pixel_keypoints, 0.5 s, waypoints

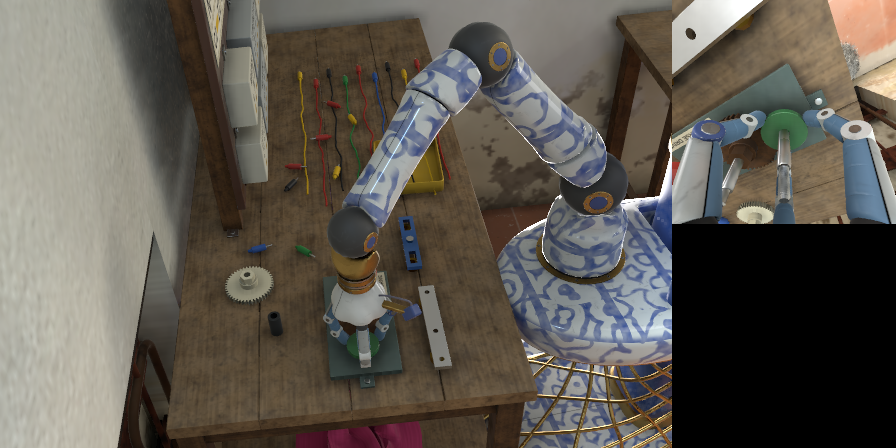R 45 198 1263, 8 74 67, -83 43 -37, 48, tips 0 -31 146, 28 16 146, -28 16 146. Base. Camera 1037, -8 -74 -67

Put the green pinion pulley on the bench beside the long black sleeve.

R518558461536625462510647465t500511496i486492495m514492495 B500500500
